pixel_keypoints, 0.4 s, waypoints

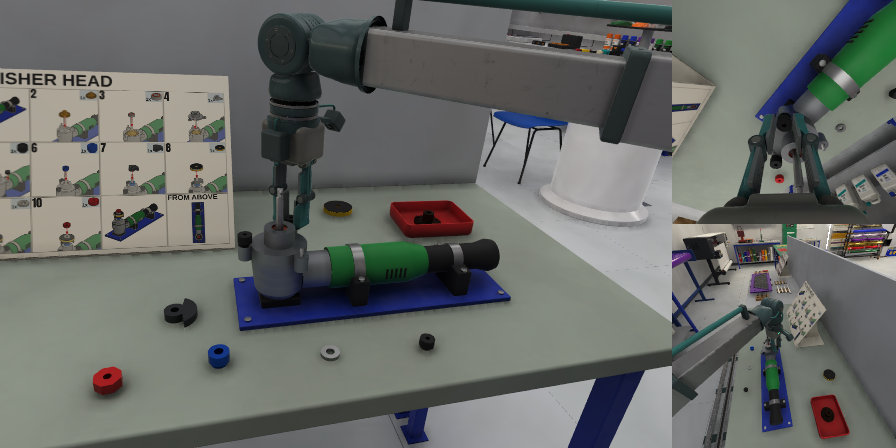R -64 -15 667, -7 90 44, 83 29 -47, 23. Base. Camera 403, 7 -90 -44

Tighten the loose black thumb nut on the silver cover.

R457351494441472486470479503 B500500500
